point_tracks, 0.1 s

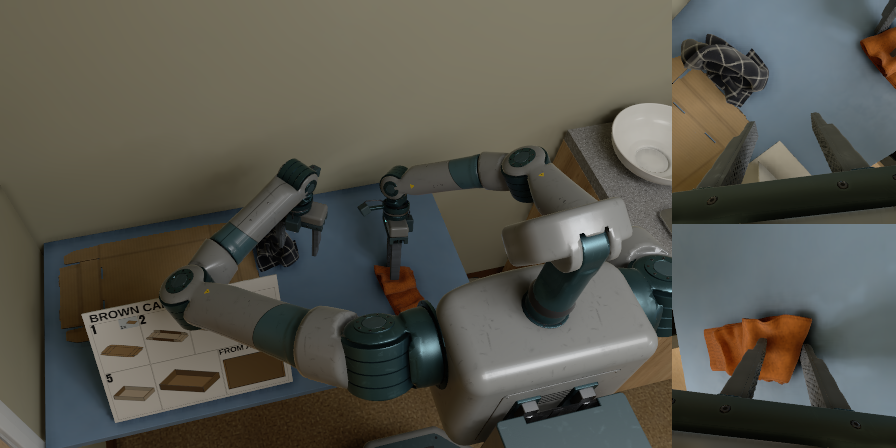R 152 121 1785, 0 86 51, -8 -50 86, 48. L -92 53 1636, -3 58 82, 96 25 -13, 74. Base. Camera 1550, 4 -57 -82
0: (393.8, 229.6, 1.724)
1: (393.9, 275.3, 1.756)
2: (390.0, 261.1, 1.814)
10: (296.9, 216.0, 1.537)
11: (315.9, 249.4, 1.629)
12: (279.3, 239.8, 1.642)
base: (0.000, 0.000, 0.000)

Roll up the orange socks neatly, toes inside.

0: (393.9, 230.8, 1.725)
1: (394.0, 276.4, 1.757)
2: (390.1, 262.2, 1.815)
10: (297.0, 216.0, 1.538)
11: (315.9, 249.4, 1.629)
12: (279.4, 239.8, 1.642)
